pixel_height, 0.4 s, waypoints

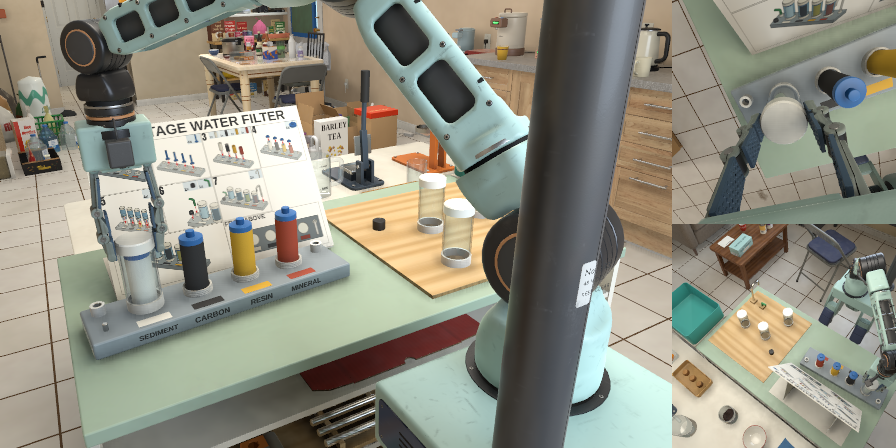R -312 339 741, 0 100 0, 90 0 44, 55. Base. Camera 483, -1 39 92, 100 2 0

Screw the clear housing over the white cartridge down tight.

R134240144500503500492 B500500500
